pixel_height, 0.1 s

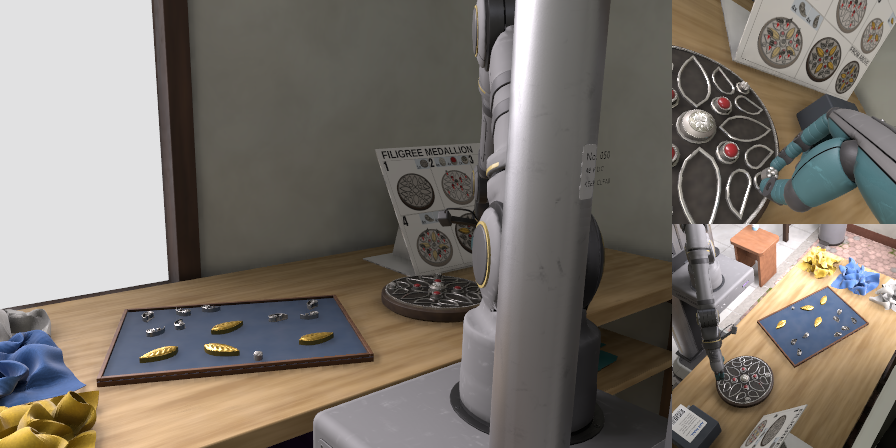R 263 313 1024, 0 100 2, 24 -2 97, 4, tips 13 26 104, 14 48 105, 5 37 60. Base. Camera 373, 0 21 98, 100 0 0

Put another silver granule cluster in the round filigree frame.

R484280049500503500496t501503500i500497499m500500501 B500500500
